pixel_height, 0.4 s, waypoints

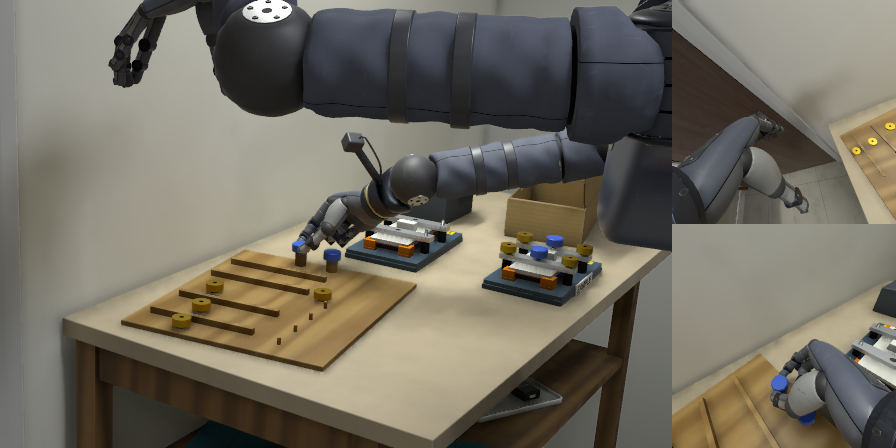R -18 537 1656, -67 73 -11, -14 2 99, 13, tips 16 27 124, 15 64 126, 7 45 63, -10 43 56, -22 42 50. L -164 221 1255, 0 100 0, 95 0 -30, 96, tips 15 12 123, 21 -106 124, 4 -106 125, -13 -107 122, -28 -104 102. Base. Camera 578, 2 29 96, 100 -6 0

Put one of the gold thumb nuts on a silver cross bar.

R303245039500500500487t501509498i501491497m500500500r500500500l500500500 L178079357 B500500500
